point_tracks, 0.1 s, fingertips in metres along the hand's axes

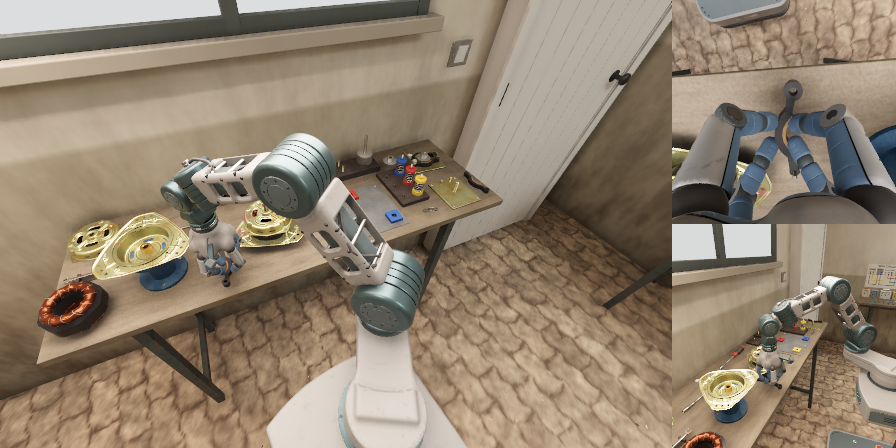R -292 108 769, 3 68 74, -90 -31 32, 21, tips 0 -22 156, 19 0 155, 0 19 155, -22 0 156. Base. Camera 1531, 0 -69 -73
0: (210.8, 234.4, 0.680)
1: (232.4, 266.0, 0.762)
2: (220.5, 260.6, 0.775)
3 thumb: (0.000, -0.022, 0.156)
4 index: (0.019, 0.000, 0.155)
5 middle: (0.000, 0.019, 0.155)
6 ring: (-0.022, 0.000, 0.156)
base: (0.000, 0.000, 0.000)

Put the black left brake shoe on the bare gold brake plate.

0: (213.9, 227.9, 0.665)
1: (233.4, 259.8, 0.749)
2: (225.6, 256.4, 0.758)
3 thumb: (0.000, -0.014, 0.153)
4 index: (0.015, -0.003, 0.154)
5 middle: (-0.003, 0.015, 0.154)
6 ring: (-0.008, -0.003, 0.149)
